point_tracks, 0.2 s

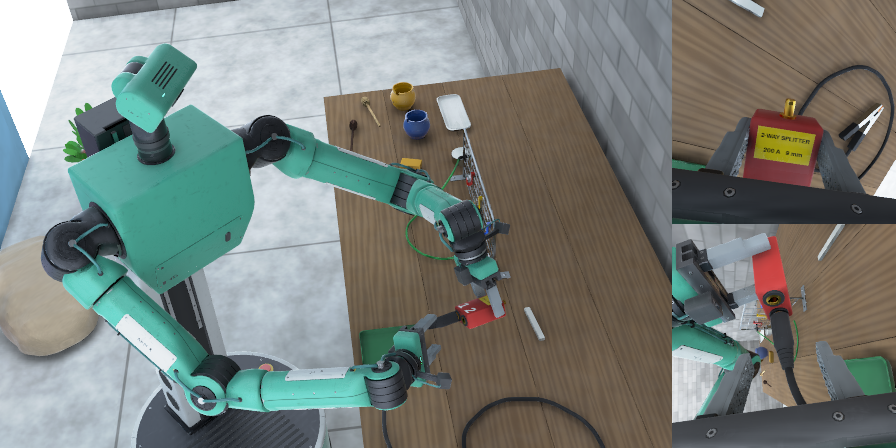R 200 229 1800, 50 -37 78, 17 93 33, 60. L 331 174 1855, 36 87 35, 32 24 -92, 60. Camera 1562, -10 -74 -66
0: (405.9, 361.6, 1.707)
1: (428.7, 315.7, 1.787)
2: (433.9, 349.8, 1.814)
10: (472.6, 256.4, 1.813)
11: (498.6, 310.4, 1.818)
12: (480.7, 298.4, 1.891)

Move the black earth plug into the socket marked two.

0: (409.9, 358.9, 1.715)
1: (432.3, 315.5, 1.797)
2: (437.2, 344.2, 1.819)
10: (472.7, 255.8, 1.813)
11: (497.3, 309.1, 1.822)
12: (481.5, 298.8, 1.886)
